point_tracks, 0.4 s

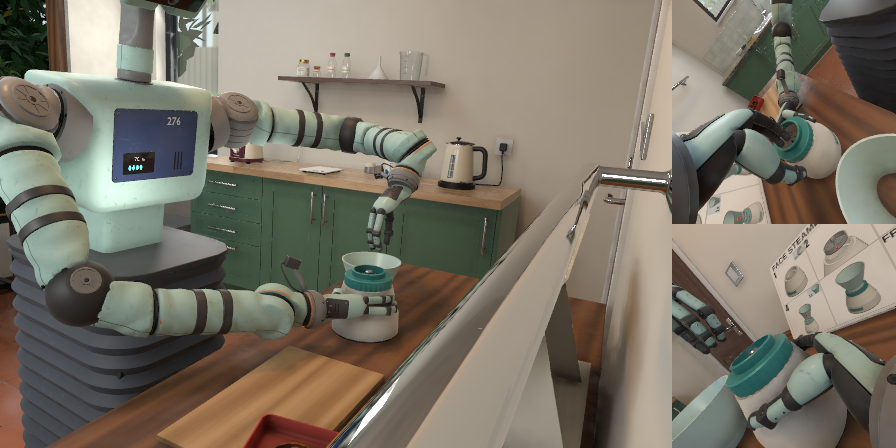R 54 135 987, 39 -6 92, 91 15 -38, 81, tips 14 -13 102, 19 94 101, 5 99 98. L 89 35 1034, -6 97 22, 51 -16 84, 40, tips 13 -12 105, 18 -64 105, 3 -64 106. Base. Camera 417, 6 -97 -22
0: (338.8, 308.0, 0.877)
1: (339.0, 289.3, 1.006)
2: (388.9, 300.0, 0.968)
3: (0.014, -0.013, 0.102)
4: (0.019, 0.094, 0.101)
5: (0.005, 0.099, 0.098)
10: (384.9, 180.7, 1.008)
11: (386.5, 238.2, 1.059)
12: (373.2, 243.9, 1.009)
13: (0.013, -0.012, 0.105)
14: (0.018, -0.064, 0.105)
15: (0.003, -0.064, 0.106)
base: (0.000, 0.000, 0.000)

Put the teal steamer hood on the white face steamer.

0: (339.1, 308.1, 0.878)
1: (338.6, 289.6, 1.007)
2: (388.6, 300.1, 0.969)
3: (0.010, 0.022, 0.105)
4: (0.017, 0.071, 0.106)
5: (0.004, 0.088, 0.101)
10: (389.7, 176.1, 1.034)
11: (384.1, 231.9, 1.087)
12: (385.2, 238.4, 1.034)
13: (0.013, -0.015, 0.105)
14: (0.018, -0.062, 0.105)
15: (0.003, -0.062, 0.104)
